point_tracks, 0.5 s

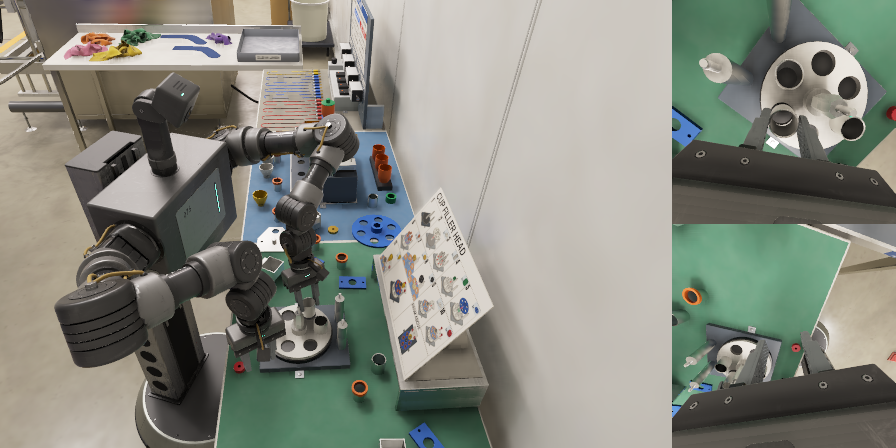R -165 291 976, -3 77 64, -84 32 -43, 46. L -77 223 1267, 11 89 45, -86 31 -41, 37. Base. Camera 1869, 3 -77 -64
0: (254.1, 323.0, 0.900)
1: (272.4, 351.2, 0.990)
2: (244.3, 364.9, 0.962)
10: (301.7, 266.5, 1.213)
11: (298.6, 306.5, 1.255)
12: (316.5, 298.7, 1.278)
base: (0.000, 0.000, 0.000)

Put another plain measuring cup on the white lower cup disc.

0: (254.1, 323.1, 0.899)
1: (272.4, 351.3, 0.990)
2: (244.4, 365.0, 0.962)
10: (302.0, 268.2, 1.217)
11: (304.8, 305.5, 1.266)
12: (311.0, 302.7, 1.275)
